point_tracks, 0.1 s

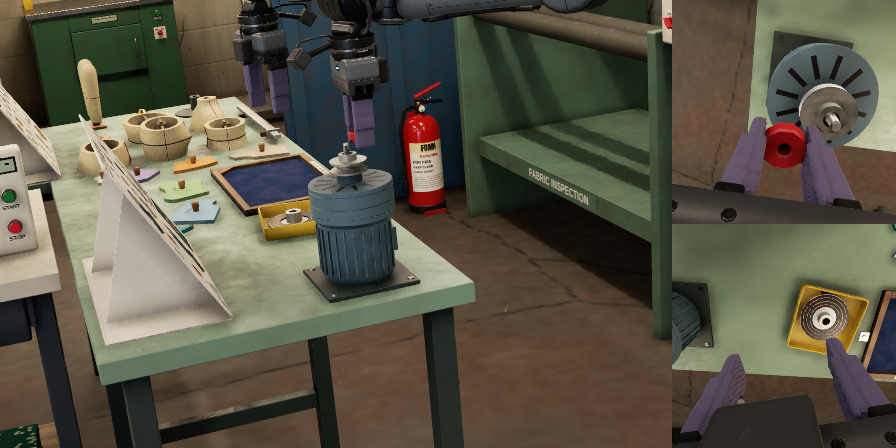R -114 -208 1910, 11 95 31, -53 -21 82, 73. L 38 -131 1679, 10 95 31, -26 -28 93, 32. Base. Camera 644, -11 -94 -31
0: (258.9, 31.0, 1.873)
1: (281.2, 104.5, 1.872)
2: (255.1, 98.1, 1.948)
10: (352.2, 56.2, 1.642)
11: (355.3, 132.0, 1.703)
12: (364.9, 139.1, 1.655)
base: (0.000, 0.000, 0.000)

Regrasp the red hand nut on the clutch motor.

0: (255.3, 31.1, 1.883)
1: (277.2, 104.4, 1.883)
2: (251.2, 97.7, 1.959)
10: (339.8, 55.4, 1.671)
11: (345.9, 132.0, 1.718)
12: (349.4, 134.7, 1.700)
